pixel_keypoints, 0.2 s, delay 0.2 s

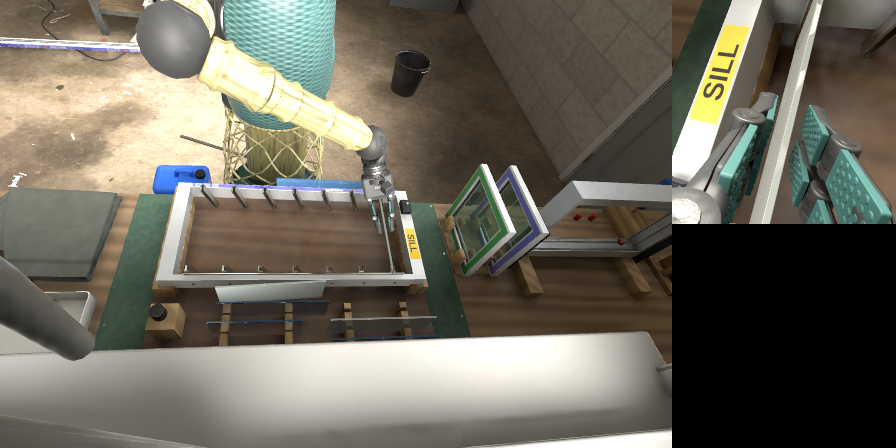R 137 -1 974, 21 90 38, -98 17 13, 22. Base. Camera 1648, 15 -56 -82

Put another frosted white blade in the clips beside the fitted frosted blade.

R538427449553487453539492452 B500500500
